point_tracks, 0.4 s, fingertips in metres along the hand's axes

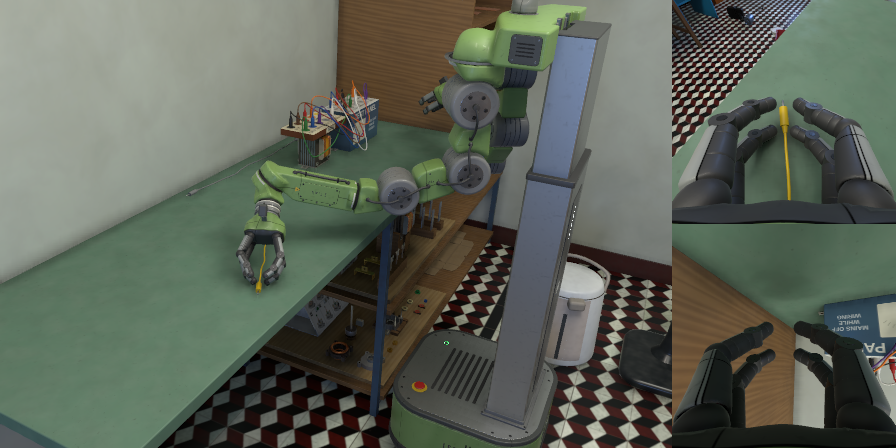R 337 -429 2262, -46 26 85, -79 31 -53, 22, tips 18 -19 147, 18 19 147, -18 19 147, -18 -19 147. L -169 114 1373, -6 87 -48, -100 -5 3, 17, tips 18 17 147, 18 -16 147, -18 -16 146, -18 15 146. Base. Camera 742, 3 -90 -44
0: (448.1, 90.7, 2.160)
1: (431.8, 103.9, 2.272)
2: (423.6, 106.3, 2.251)
3 thumb: (0.018, -0.019, 0.147)
4 index: (0.018, 0.019, 0.147)
5 middle: (-0.018, 0.019, 0.147)
6 ring: (-0.018, -0.019, 0.147)
10: (264.6, 227.1, 1.431)
11: (250.3, 274.4, 1.373)
12: (267.0, 275.2, 1.372)
13 thumb: (0.018, 0.017, 0.147)
14 index: (0.018, -0.016, 0.147)
15 middle: (-0.018, -0.016, 0.146)
16 ring: (-0.018, 0.015, 0.146)
base: (0.000, 0.000, 0.000)

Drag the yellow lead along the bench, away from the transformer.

0: (448.0, 90.7, 2.160)
1: (431.8, 103.9, 2.272)
2: (423.6, 106.3, 2.250)
10: (264.5, 225.1, 1.430)
11: (249.1, 272.3, 1.372)
12: (267.9, 273.2, 1.371)
13 thumb: (0.018, 0.018, 0.147)
14 index: (0.018, -0.019, 0.147)
15 middle: (-0.018, -0.023, 0.147)
16 ring: (-0.018, 0.023, 0.147)
